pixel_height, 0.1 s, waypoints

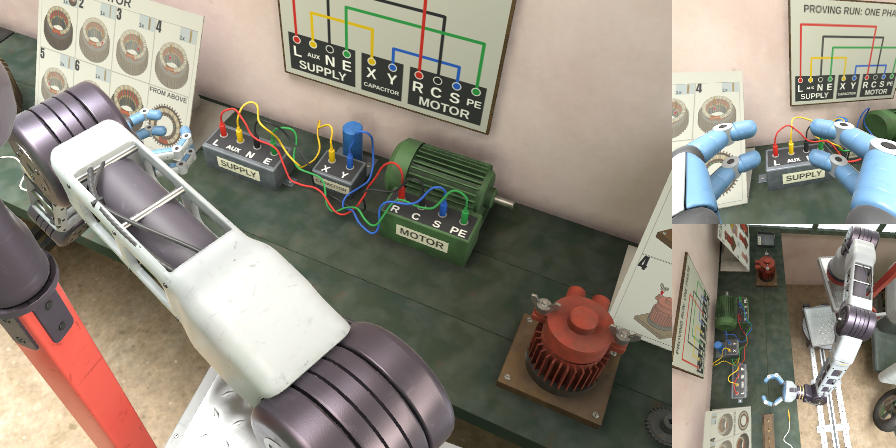R -306 785 892, 60 0 80, 80 1 -60, 53, tips 19 -35 134, 18 34 134, -18 34 134, -18 -34 134. Base. Camera 965, -2 76 65, 100 2 0

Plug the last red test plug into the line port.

done
